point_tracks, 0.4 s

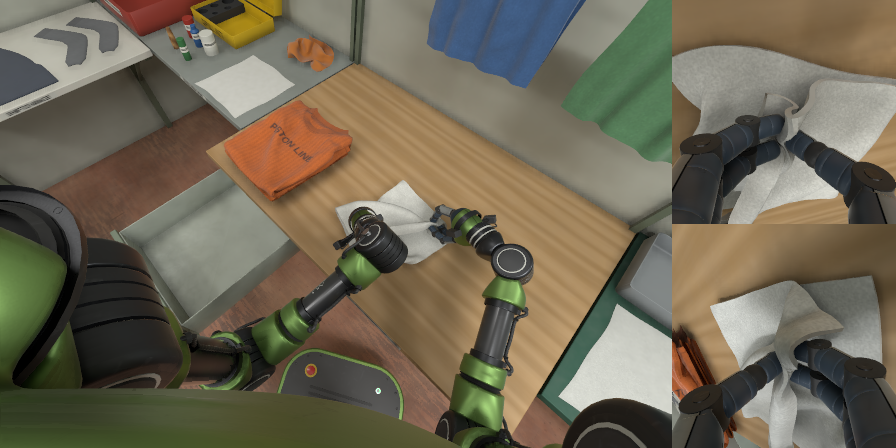R 266 -3 799, -30 -9 95, 30 94 19, 0, tips 0 -8 144, 12 8 146, -12 9 146. L 85 30 786, 15 21 97, -46 -85 26, 0, tips 0 9 143, 12 -8 145, -12 -9 145. Base. Head 15 60. Camera 1557, 0 -50 -87
0: (466.6, 226.5, 0.685)
1: (433.4, 218.4, 0.797)
2: (435.2, 225.4, 0.801)
3: (0.000, -0.008, 0.144)
4: (0.012, 0.008, 0.146)
5: (-0.012, 0.009, 0.146)
10: (364.8, 225.2, 0.670)
11: (365.3, 231.2, 0.789)
12: (369.1, 237.8, 0.783)
13: (0.000, 0.009, 0.143)
14: (0.012, -0.008, 0.145)
15: (-0.012, -0.009, 0.145)
base: (0.000, 0.000, 0.000)
head: (0.262, 1.049)

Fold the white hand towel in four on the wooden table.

0: (466.3, 231.7, 0.693)
1: (433.3, 222.0, 0.804)
2: (434.9, 228.9, 0.808)
3: (0.000, -0.001, 0.142)
4: (0.012, 0.003, 0.144)
5: (-0.012, 0.004, 0.144)
10: (365.3, 227.9, 0.676)
11: (365.2, 233.5, 0.794)
12: (368.9, 240.1, 0.789)
13: (0.000, -0.003, 0.137)
14: (0.012, 0.002, 0.140)
15: (-0.012, 0.001, 0.141)
head: (0.261, 1.049)
